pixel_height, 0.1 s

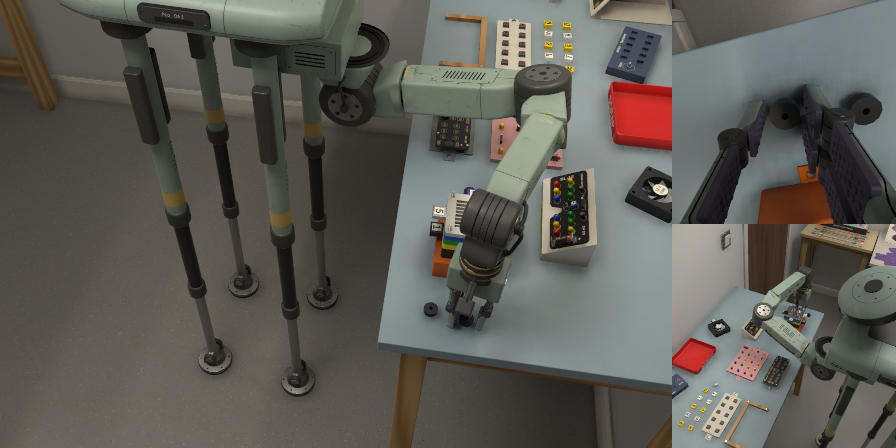R 211 1005 644, 0 100 0, -92 0 40, 29. Base. Camera 1025, 0 77 64, 100 0 0

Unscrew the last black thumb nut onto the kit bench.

R467315021500500500505 B500500500
